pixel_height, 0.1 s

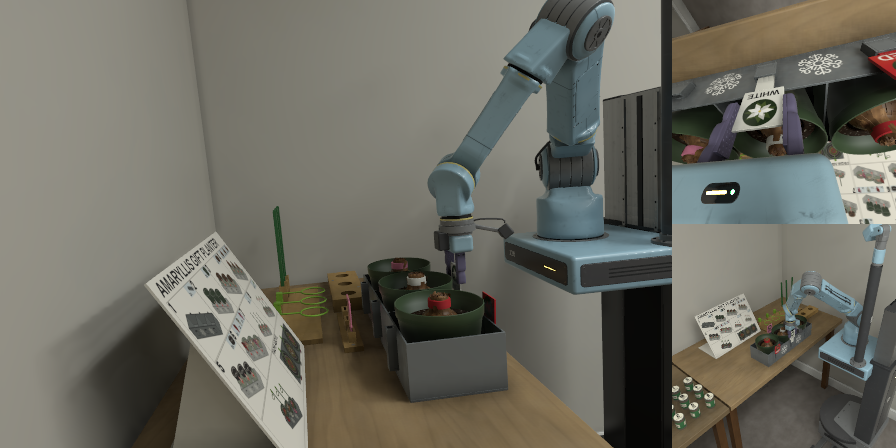R 225 237 868, 0 100 -1, 8 -1 -100, 49. Base. Camera 369, -1 12 99, 100 9 0

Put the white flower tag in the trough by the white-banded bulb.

R459281121500500500495 B500500500
